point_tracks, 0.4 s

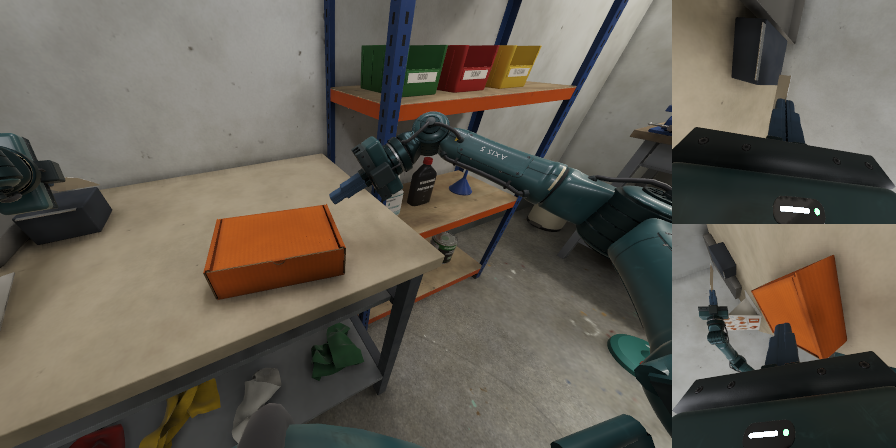R 1 -55 476, -83 53 19, 55 69 48, 0. L -536 -79 430, -59 -7 80, -18 -96 -22, 0. Base. Camera 1213, 0 -80 -60
0: (387.5, 161.2, 0.453)
1: (332.9, 191.8, 0.471)
2: (338.3, 199.2, 0.480)
10: (6.2, 173.0, 0.334)
11: (38.3, 174.1, 0.428)
12: (43.3, 185.2, 0.432)
base: (0.000, 0.000, 0.000)

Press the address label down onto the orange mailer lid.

0: (362.2, 138.6, 0.442)
1: (318.8, 184.4, 0.475)
2: (326.3, 189.3, 0.485)
10: (64.1, 178.9, 0.322)
11: (87.1, 177.7, 0.418)
12: (91.5, 189.1, 0.423)
